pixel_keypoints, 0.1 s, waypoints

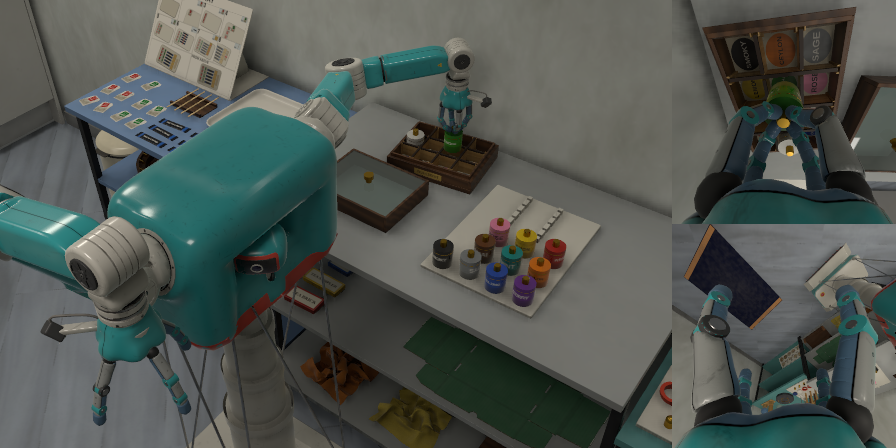R -247 198 1018, 3 76 65, 60 -53 59, 126, tips 0 -73 123, 72 0 123, 0 72 123, -72 0 123. L 315 -257 2113, 4 76 64, 15 63 -76, 10, tips 0 11 123, 12 0 123, 0 -12 123, -12 0 122. Base. Camera 2109, -3 -76 -65

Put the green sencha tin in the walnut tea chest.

R290633500i500500500r500500500 L619297500618358502616352498t500486492i480500488m500520488r518500489 B500500500
